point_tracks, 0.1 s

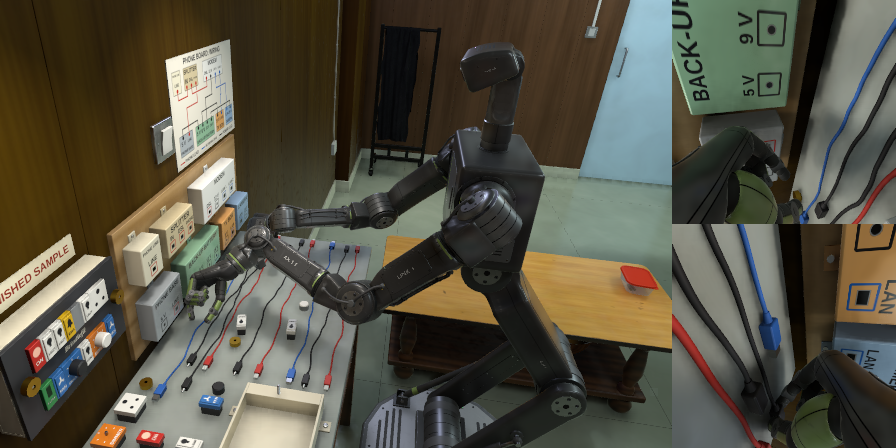R -232 44 1578, 11 27 96, -98 -12 14, 2, tips 15 35 124, 16 59 126, 6 44 72, -10 40 63, -21 39 57. L -316 215 1127, -16 92 -35, 98 13 -13, 12, tips 15 -28 125, 15 -66 125, 6 -44 74, -10 -40 66, -22 -39 60. Base. Camera 794, 5 -88 -46
0: (254.1, 226.7, 1.463)
1: (267.2, 236.8, 1.576)
2: (260.8, 236.0, 1.579)
3: (0.015, 0.035, 0.124)
4: (0.016, 0.059, 0.126)
5: (0.006, 0.044, 0.072)
6: (-0.010, 0.040, 0.063)
7: (-0.021, 0.039, 0.057)
10: (212.3, 266.1, 1.169)
11: (205.7, 316.2, 1.125)
12: (192.7, 314.1, 1.129)
13: (0.015, -0.028, 0.125)
14: (0.015, -0.066, 0.125)
15: (0.006, -0.044, 0.074)
16: (-0.010, -0.040, 0.066)
17: (-0.022, -0.039, 0.060)
base: (0.000, 0.000, 0.000)

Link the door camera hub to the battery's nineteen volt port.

0: (254.3, 223.2, 1.463)
1: (267.1, 233.6, 1.576)
2: (261.2, 232.8, 1.579)
3: (0.016, 0.042, 0.122)
4: (0.017, 0.052, 0.123)
5: (0.006, 0.044, 0.069)
6: (-0.010, 0.040, 0.060)
7: (-0.021, 0.039, 0.055)
10: (212.3, 266.0, 1.170)
11: (205.8, 316.1, 1.125)
12: (192.6, 314.1, 1.129)
13: (0.015, -0.027, 0.125)
15: (0.006, -0.043, 0.074)
17: (-0.021, -0.039, 0.060)
